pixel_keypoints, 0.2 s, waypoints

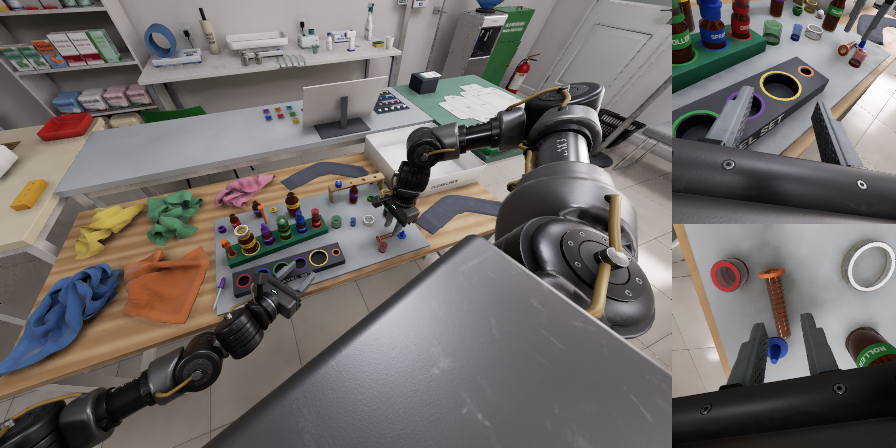R 184 13 739, -7 65 75, -45 -69 56, 32. L -94 131 615, 49 -44 76, 86 40 -33, 57. Base. Head -36 51. Camera 636, 0 -63 -78

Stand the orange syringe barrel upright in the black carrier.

R564472513558519512549502511 L434615500 B500500500 E504500
